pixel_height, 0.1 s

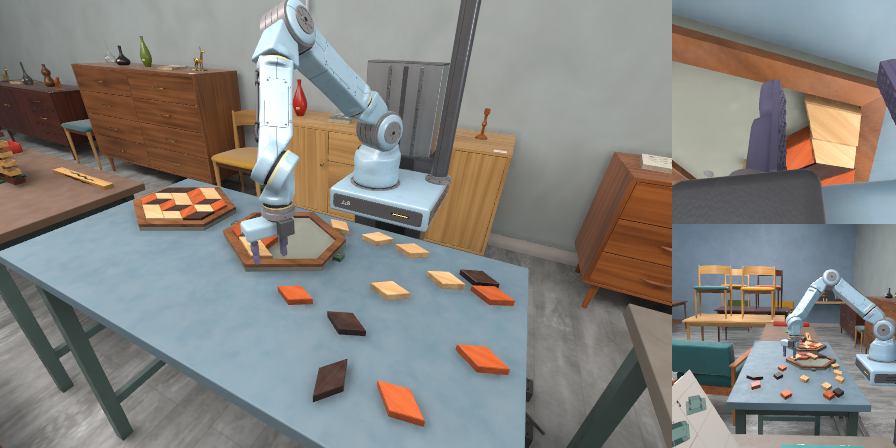R -114 412 613, 0 100 0, -84 0 -54, 52. Base. Camera 469, 1 49 87, 100 -2 0

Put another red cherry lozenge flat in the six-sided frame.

R292261055500499500500
